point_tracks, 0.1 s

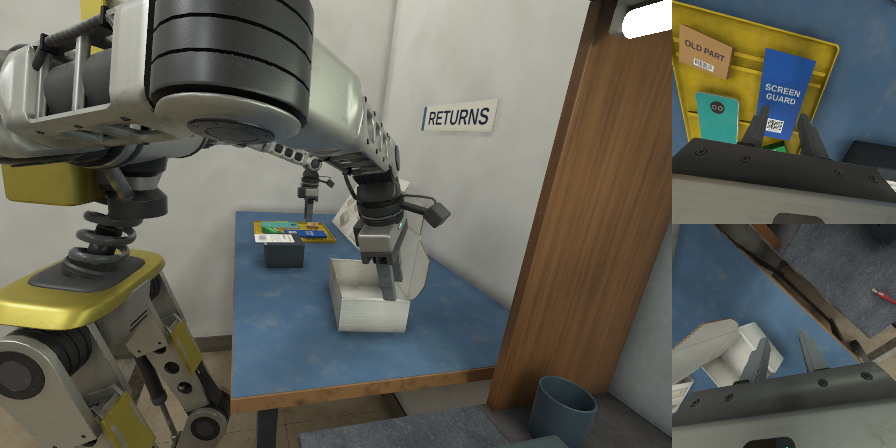R 93 98 547, 20 89 41, -36 46 -81, 40. L -108 -26 1283, -9 96 26, 24 27 -93, 40. Base. Camera 1174, 10 -96 -25
0: (381.8, 216.9, 0.498)
1: (395.7, 271.8, 0.572)
2: (387.5, 294.0, 0.523)
10: (309.1, 185.4, 1.252)
11: (308.3, 218.3, 1.254)
12: (305.7, 214.4, 1.311)
base: (0.000, 0.000, 0.000)

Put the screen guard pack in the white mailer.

0: (381.9, 217.0, 0.498)
1: (395.8, 272.0, 0.572)
2: (387.6, 294.1, 0.523)
10: (308.3, 186.3, 1.260)
11: (307.4, 219.0, 1.264)
12: (305.0, 215.0, 1.320)
